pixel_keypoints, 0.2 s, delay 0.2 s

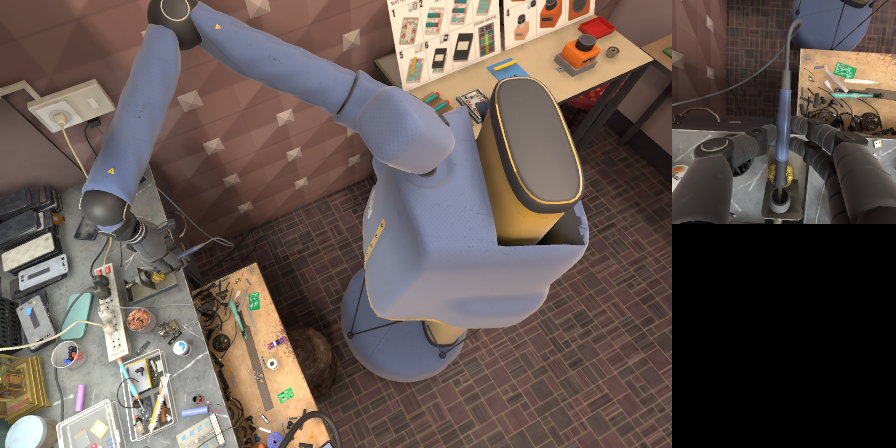R -455 94 1134, 21 39 90, 43 79 -44, 12, tips 0 -19 176, 15 15 177, -15 16 178. Base. Camera 1849, -6 -47 -88

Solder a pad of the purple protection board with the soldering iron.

R336522487359538487362547493t500521491i500484494m500483493 B500500500
